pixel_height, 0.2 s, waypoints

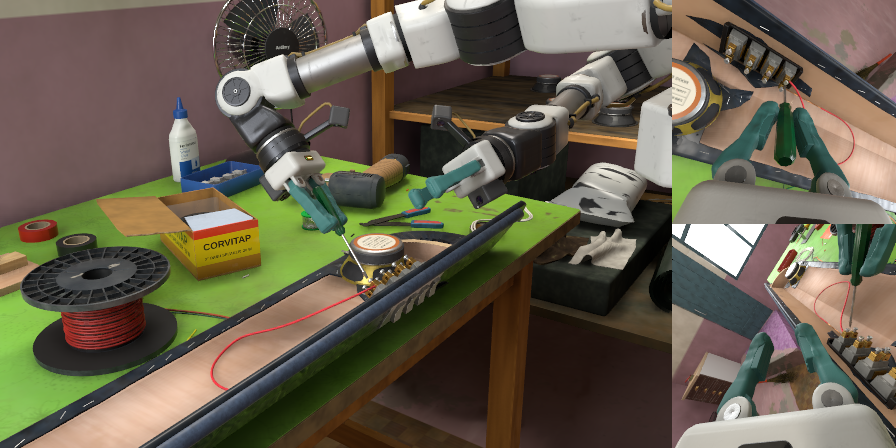R 103 254 785, -76 13 -63, -46 58 67, 22. L -15 296 812, 54 71 -45, -45 -21 -87, 11. Camera 423, -1 35 94, 100 3 0

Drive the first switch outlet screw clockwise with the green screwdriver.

R429190170 L329219127466457527489
